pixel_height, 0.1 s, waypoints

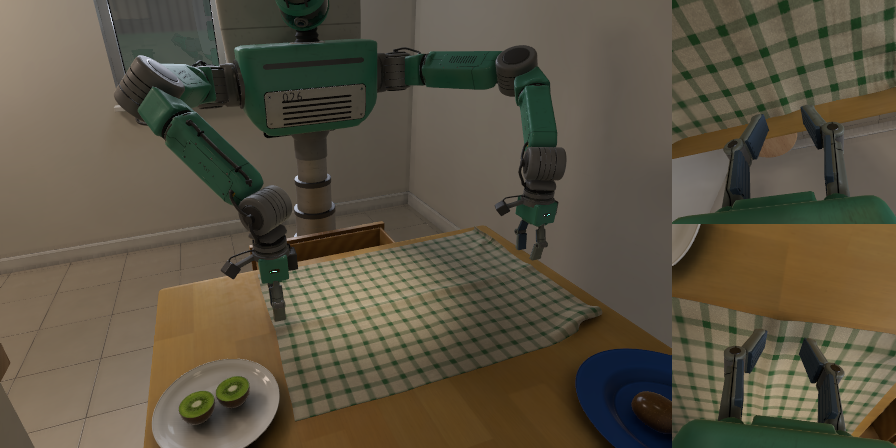R -139 517 693, 0 100 1, -26 -1 96, 40. L 444 517 887, 0 100 0, -27 0 96, 40. Base. Camera 675, -2 44 90, 100 4 0

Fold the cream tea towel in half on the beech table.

R278313147499494500500 L529254148499495500500 B500500500
